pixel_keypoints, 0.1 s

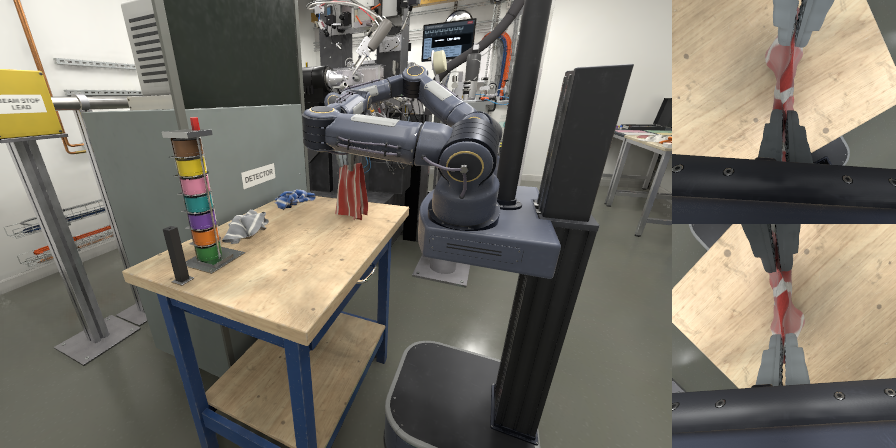R 25 -231 1183, 15 98 10, -90 18 -40, 3. L 60 -205 1113, -5 85 52, 90 -19 40, 3. Base. Camera 1247, -3 -93 -37

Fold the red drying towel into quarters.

R504360519508406515506407520 L515363514515411512512411517
